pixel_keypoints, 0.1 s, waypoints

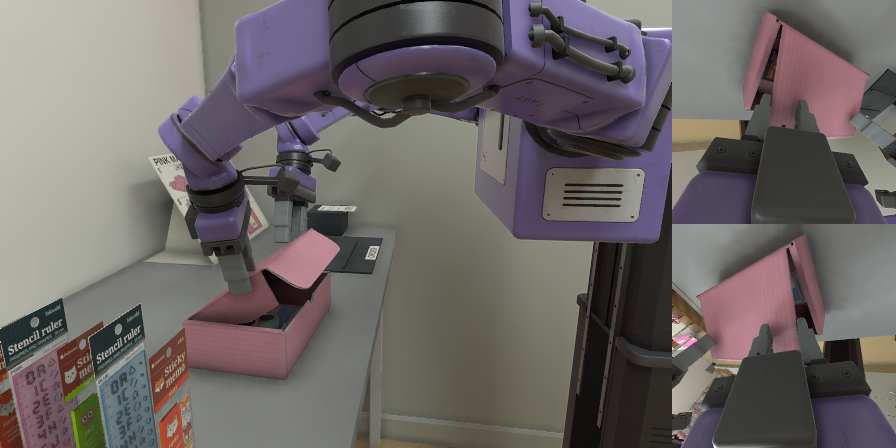R -85 26 832, -6 99 -15, 44 16 88, 38. L -132 71 642, 11 82 56, -4 -56 83, 37. Base. Camera 358, -1 -97 -23

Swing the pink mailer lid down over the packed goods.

R464450510453541504465548501 L394506502420584505412625515 B500500500
